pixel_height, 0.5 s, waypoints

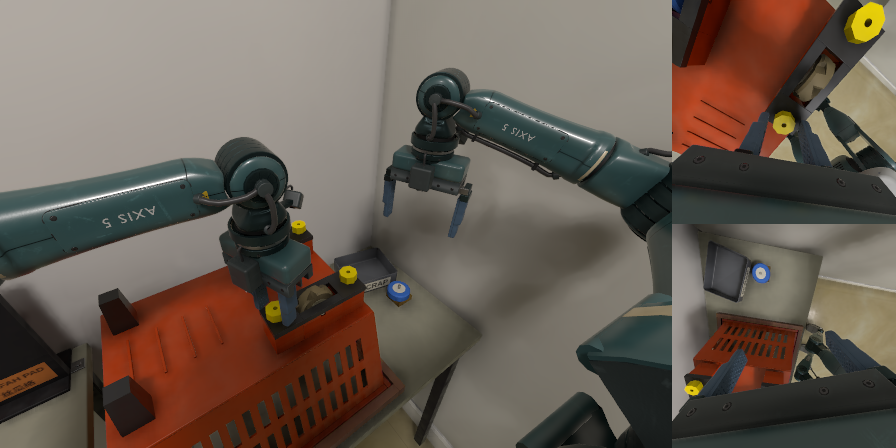R 149 295 444, 0 100 0, 84 0 -54, 110. L -88 339 282, 0 100 0, 84 0 -54, 42. Base. Camera 659, 0 57 82, 100 0 0

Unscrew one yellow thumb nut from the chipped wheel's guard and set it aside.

R418218365 L274308316500500500481 B500500500
